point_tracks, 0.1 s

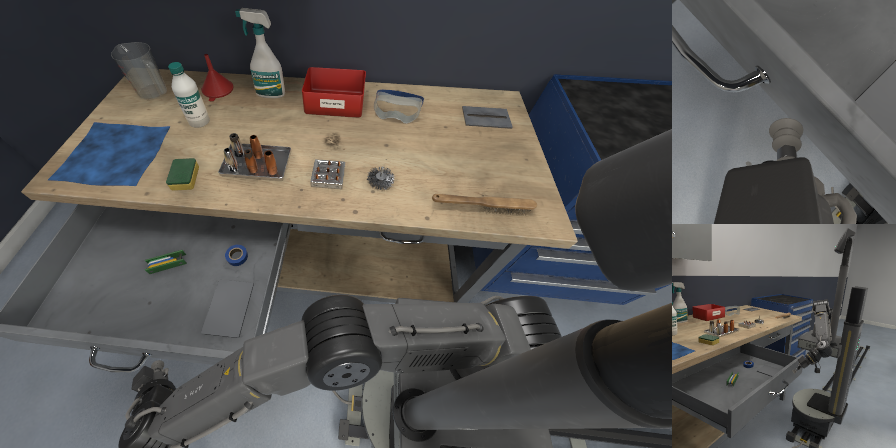R -387 308 663, -48 -14 87, 62 -76 22, 40. Base. Camera 810, 0 -56 -83
0: (155.1, 400.1, 0.559)
1: (146.4, 376.7, 0.656)
2: (167.0, 353.0, 0.670)
base: (0.000, 0.000, 0.000)

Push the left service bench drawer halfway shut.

0: (161.7, 401.8, 0.575)
1: (150.6, 377.0, 0.671)
2: (170.7, 354.0, 0.683)
